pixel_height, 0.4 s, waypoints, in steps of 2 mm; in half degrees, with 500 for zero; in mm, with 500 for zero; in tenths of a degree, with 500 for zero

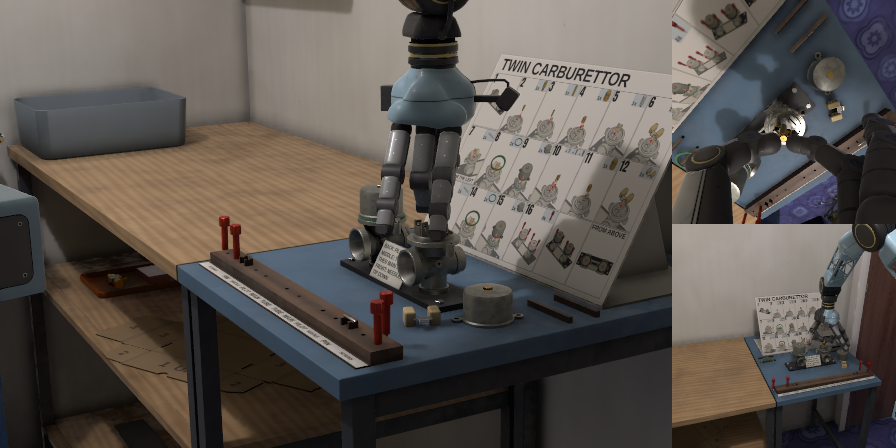R 113 317 1348, 0 100 0, -32 0 -95, 5, tips 0 -16 158, 30 107 170, 0 13 160, -30 114 166. Base. Camera 1232, -1 24 97, 100 3 0

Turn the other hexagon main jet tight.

R434206458500406500507t500497500i500514490m500504500r500505496 B500500500
